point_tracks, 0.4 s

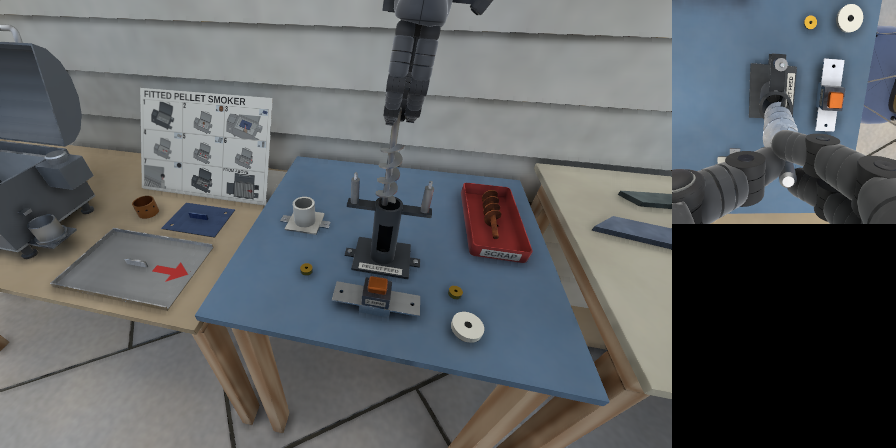R 102 -175 479, -7 81 59, -21 56 -80, 0, tips 0 -11 176, 15 1 174, -15 13 178. Base. Camera 508, 0 -76 -65
0: (419.2, 14.8, 0.409)
1: (401.6, 106.9, 0.487)
2: (401.1, 110.4, 0.471)
3: (0.000, -0.011, 0.176)
4: (0.015, 0.001, 0.174)
5: (-0.015, 0.013, 0.178)
base: (0.000, 0.000, 0.000)

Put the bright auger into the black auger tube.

0: (419.1, 22.5, 0.414)
1: (401.6, 112.4, 0.492)
2: (401.2, 116.1, 0.476)
3: (0.000, 0.003, 0.169)
4: (0.015, -0.005, 0.172)
5: (-0.015, -0.008, 0.168)
